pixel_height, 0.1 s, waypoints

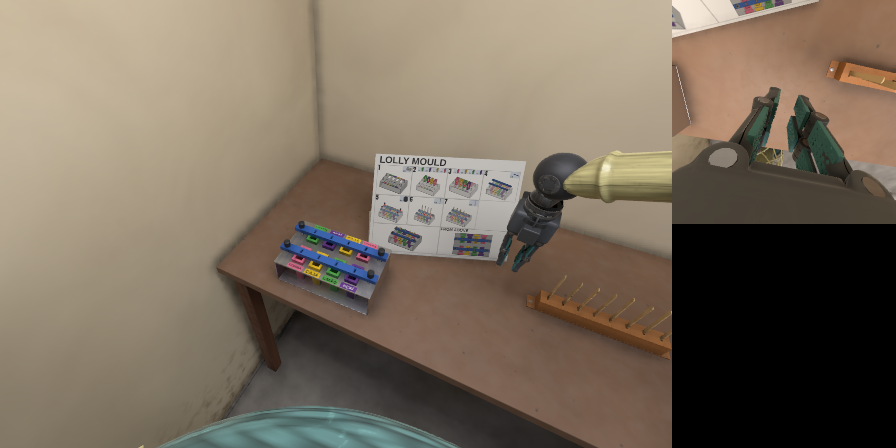R 409 585 479, -1 100 1, 84 1 -54, 22. Base. Camera 778, 0 71 71, 100 0 0

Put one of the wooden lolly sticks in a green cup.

R555263190500495499500 B500500500
